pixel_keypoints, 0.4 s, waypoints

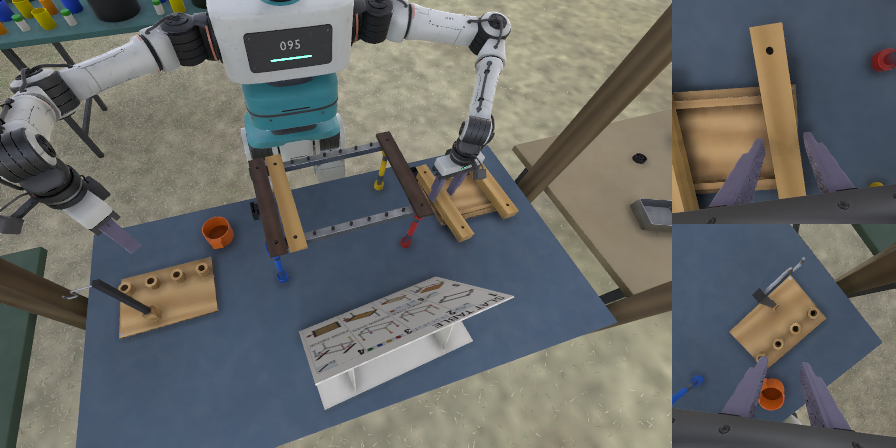R -448 32 664, -3 50 87, -84 -48 25, 46. L 332 -95 991, -3 51 86, -93 31 -21, 56. Base. Camera 854, 3 -50 -86

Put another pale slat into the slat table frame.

R251476500298533500278510500 L617416501597458503611450499 B500500500
